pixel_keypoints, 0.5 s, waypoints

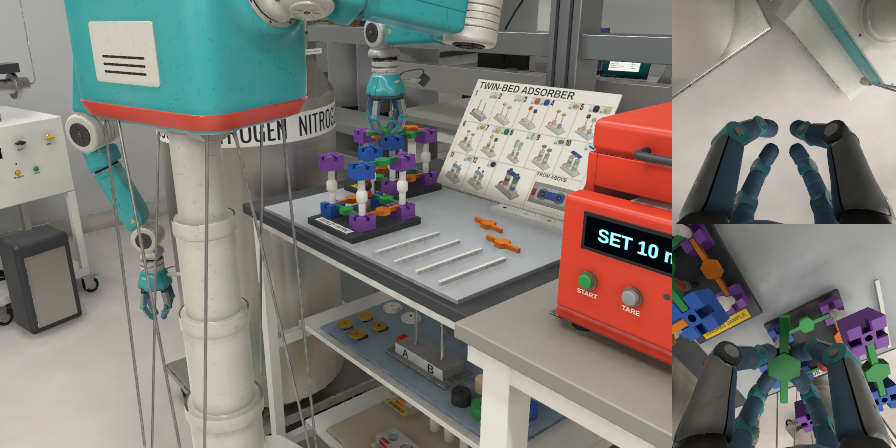R 114 -212 1461, 4 94 34, -59 30 -75, 24, tips 0 -19 121, 19 0 122, 0 19 121, -19 0 122. L -459 231 1685, 4 94 34, 76 19 -62, 20, tips 0 17 123, 17 0 123, 0 -17 123, -17 0 123. Base. Camera 1361, -4 -94 -34

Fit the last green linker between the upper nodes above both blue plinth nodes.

R520274481524354480521358484t500520488i470500480m500470480r530500480 L318568500327633501320629498t500500500i500500500m500500500r500500500 B500500500
